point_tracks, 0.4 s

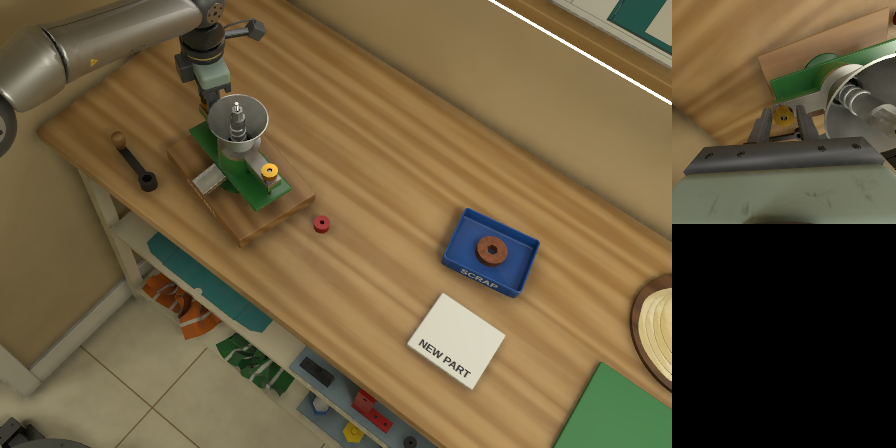R -221 -216 1139, -10 48 87, 43 81 -40, 35. Base. Camera 1052, 10 -48 -87
0: (202.7, 50.0, 1.035)
1: (202.6, 87.6, 1.150)
2: (213.8, 110.8, 1.128)
base: (0.000, 0.000, 0.000)

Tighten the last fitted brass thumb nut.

0: (202.2, 50.0, 1.035)
1: (192.9, 95.6, 1.141)
2: (223.4, 102.9, 1.139)
